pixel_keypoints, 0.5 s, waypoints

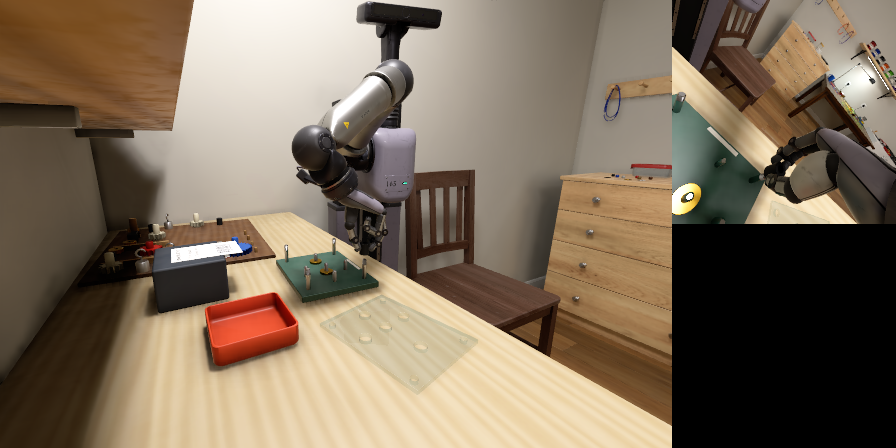R 52 39 578, 0 97 26, 94 -9 33, 11, tips 12 27 104, 20 50 105, 5 51 105, -8 36 46. Base. Camera 1043, 0 -97 -25

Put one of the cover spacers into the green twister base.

R529438501523535503532533497t501509497i499495498m500496498r500499501 B500500500
